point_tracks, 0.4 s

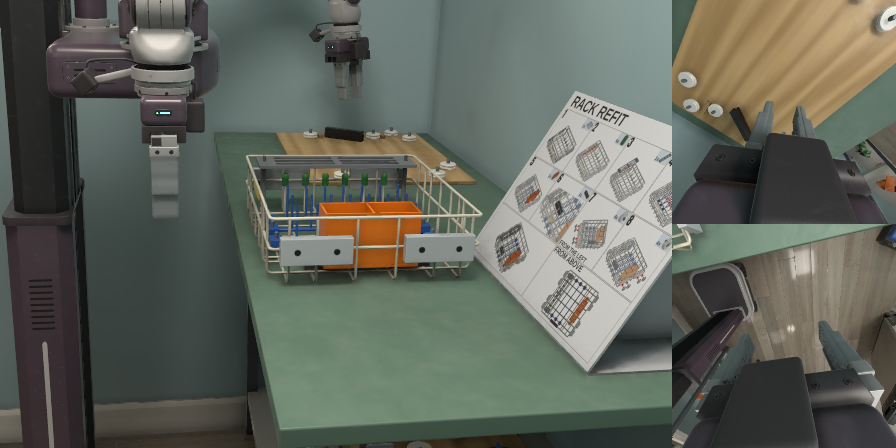R -202 -34 1004, -4 95 31, 18 31 -93, 94. L 31 -298 1927, 6 96 26, -75 21 -62, 30. Base. Camera 459, 4 -95 -31
0: (162.4, 93.1, 0.967)
1: (165.0, 181.1, 1.057)
2: (164.7, 208.2, 0.951)
10: (345.7, 38.6, 1.896)
11: (340.4, 93.6, 1.911)
12: (356.7, 91.0, 1.942)
base: (0.000, 0.000, 0.000)

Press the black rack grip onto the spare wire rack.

0: (162.6, 93.0, 0.967)
1: (165.1, 181.1, 1.057)
2: (164.8, 208.0, 0.951)
10: (339.8, 49.5, 2.027)
11: (341.3, 101.0, 2.034)
12: (350.9, 98.0, 2.076)
